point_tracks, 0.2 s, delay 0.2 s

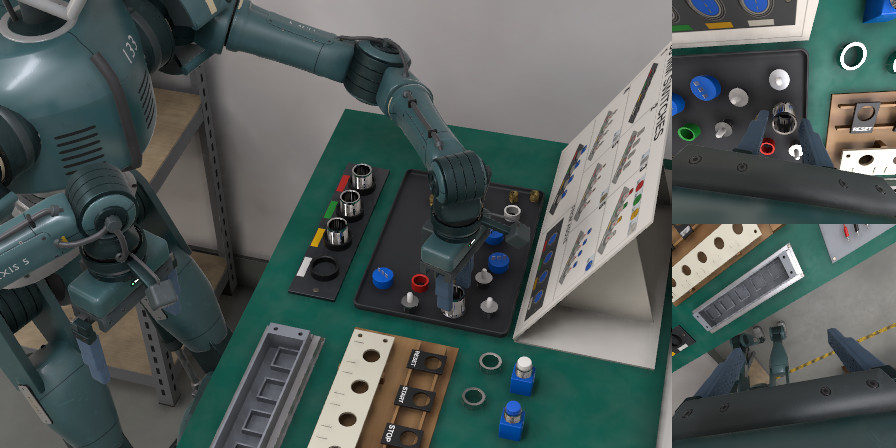R -227 128 1273, 4 73 68, -57 58 -58, 110. L 166 93 1572, 5 73 68, -55 59 -59, 41. Base. Camera 1195, -4 -73 -68
0: (116.6, 261.5, 1.191)
1: (172.5, 300.1, 1.311)
2: (95.9, 373.7, 1.235)
10: (455.3, 227.2, 1.489)
11: (442.3, 303.0, 1.553)
12: (463.9, 275.7, 1.590)
base: (0.000, 0.000, 0.000)

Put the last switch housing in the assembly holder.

0: (116.7, 261.5, 1.191)
1: (172.7, 300.1, 1.311)
2: (96.1, 373.7, 1.235)
10: (455.0, 231.6, 1.495)
11: (442.1, 307.1, 1.559)
12: (463.6, 279.8, 1.595)
